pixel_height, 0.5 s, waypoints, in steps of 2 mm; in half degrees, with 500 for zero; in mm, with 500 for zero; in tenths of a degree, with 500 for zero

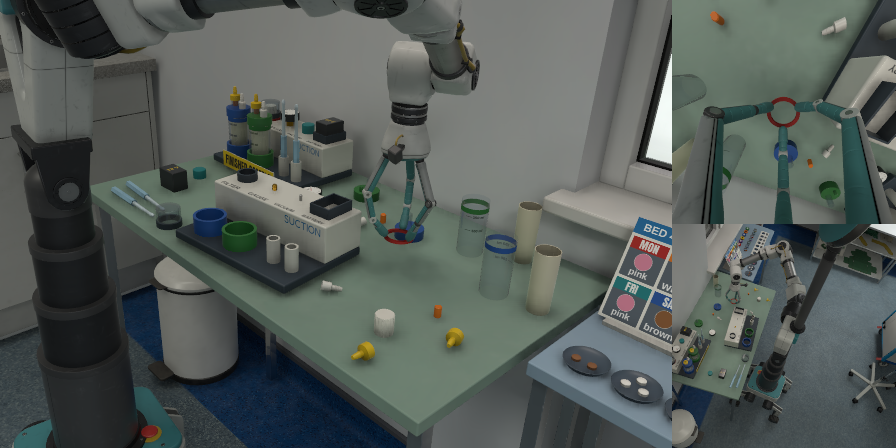R 128 521 1058, -1 100 0, -66 -1 75, 39, tips 0 -25 199, 21 13 199, -25 12 199. Base. Camera 1394, 1 44 90, 100 -3 0

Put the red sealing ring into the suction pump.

R370137517499501499486t500504499i495496499m506498499 B500500500
